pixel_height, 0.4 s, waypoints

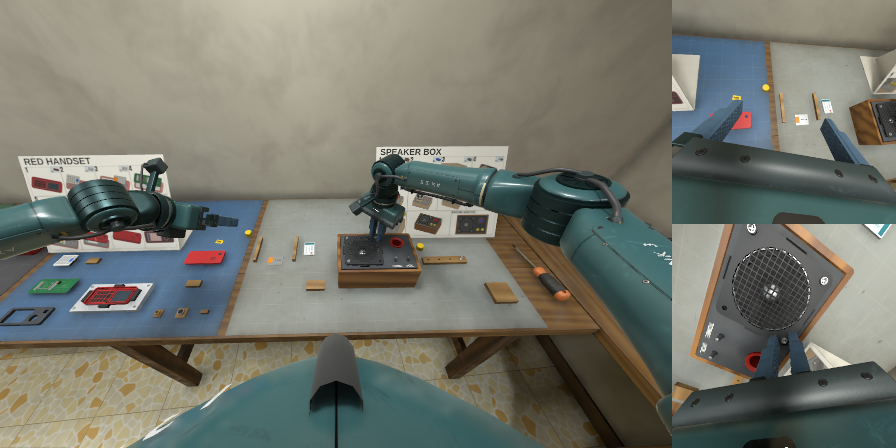R 117 466 453, -1 100 -1, -70 -1 71, 15. L -297 352 397, 19 71 67, 97 -3 -25, 110. Base. Head 0 43. Camera 570, 0 68 73, 100 0 0

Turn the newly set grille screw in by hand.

R375234103501396500500 L210217217
